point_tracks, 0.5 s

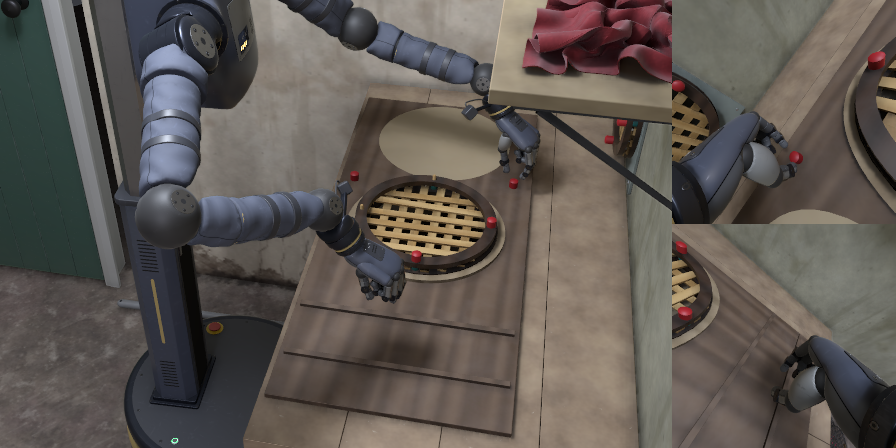R 83 130 1670, 1 77 64, 98 12 -16, 14, tips 15 26 124, 15 67 126, 6 43 74, -10 40 66, -21 39 60. L 408 -120 2083, 1 77 64, -80 -38 47, 14, tips 15 -27 125, 15 -67 126, 6 -43 74, -10 -40 66, -21 -39 60. Base. Camera 1285, -1 -77 -63
0: (382.2, 244.4, 1.594)
1: (371.5, 293.0, 1.673)
2: (389.8, 295.5, 1.667)
3: (0.015, 0.026, 0.124)
4: (0.015, 0.067, 0.126)
5: (0.006, 0.043, 0.074)
6: (-0.010, 0.040, 0.066)
7: (-0.021, 0.039, 0.060)
10: (520.5, 125.8, 2.007)
11: (507.6, 167.5, 2.091)
12: (520.8, 172.7, 2.075)
13: (0.015, -0.027, 0.125)
14: (0.015, -0.067, 0.126)
15: (0.006, -0.043, 0.074)
16: (-0.010, -0.040, 0.066)
17: (-0.021, -0.039, 0.060)
base: (0.000, 0.000, 0.000)

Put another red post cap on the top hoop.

0: (382.3, 244.4, 1.594)
1: (371.6, 292.9, 1.673)
2: (390.0, 295.4, 1.668)
3: (0.015, 0.027, 0.124)
6: (-0.010, 0.040, 0.065)
10: (519.2, 134.9, 2.022)
11: (506.3, 175.9, 2.106)
12: (519.6, 181.2, 2.090)
13: (0.015, -0.026, 0.125)
14: (0.015, -0.068, 0.125)
15: (0.006, -0.043, 0.075)
